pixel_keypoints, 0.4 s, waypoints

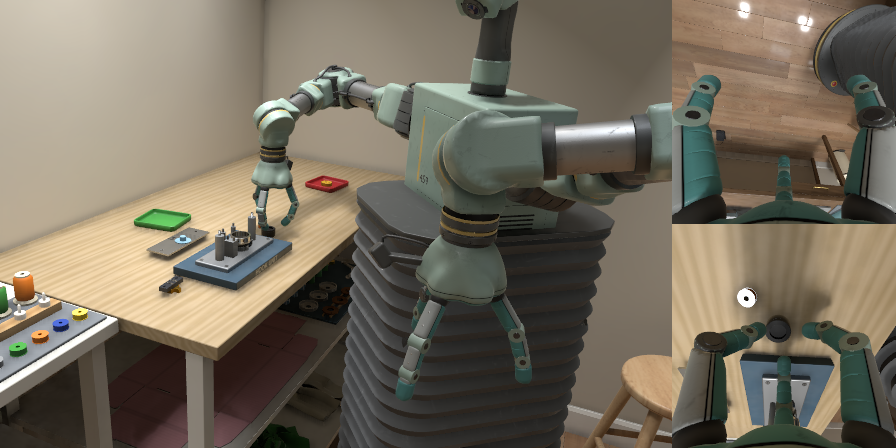R -155 -9 1456, -7 93 35, 65 31 -69, 47, tips 0 -31 147, 27 16 146, -27 16 146. L 129 153 694, -6 93 35, -29 -35 89, 142, tips 0 82 147, 71 -41 147, -71 -41 147. Base. Camera 555, 6 -93 -35

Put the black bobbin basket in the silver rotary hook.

R433431508425497505441507511t500504500i497497500m503498500 L625556500 B500500500
